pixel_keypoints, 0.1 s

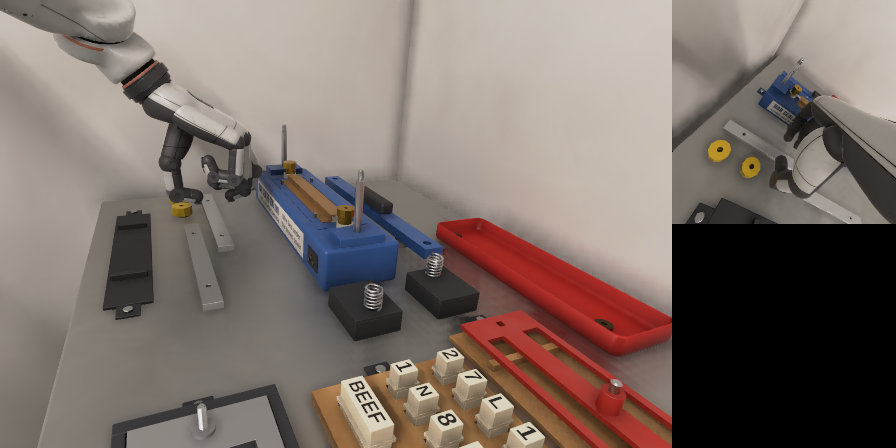R -195 -32 685, -5 93 37, 92 -10 38, 17, tips 24 39 154, 24 94 157, 9 61 106, -14 58 93, -30 56 85. Base. Camera 266, 5 -93 -38

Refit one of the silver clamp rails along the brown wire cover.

R375364504366476502393473505t500499500i500500500m500500499r500500499l501500500 B500500500
